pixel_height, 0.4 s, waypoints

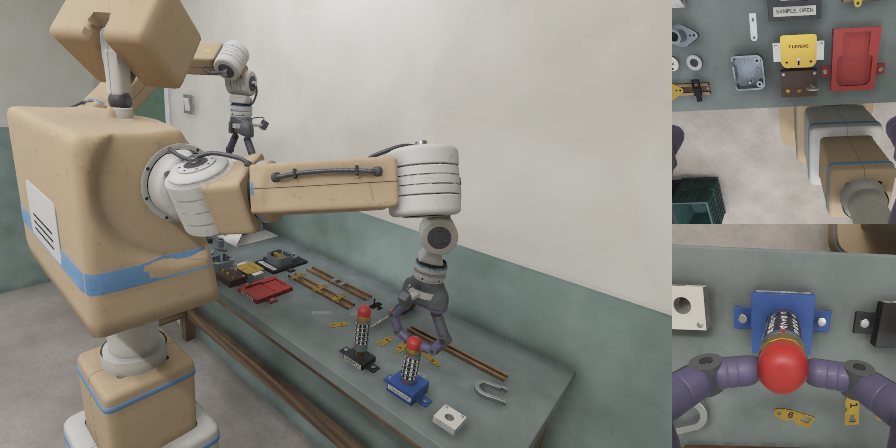R 187 467 672, -6 100 -6, -72 0 69, 23, tips 0 -21 129, 0 19 129. L -255 241 1154, 0 100 0, 72 0 -70, 126, tips 0 75 146, 0 -74 147. Base. Camera 569, 2 32 95, 100 -7 0

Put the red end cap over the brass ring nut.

R412351091500500500484t500512495i500481490 L240168327 B500500500
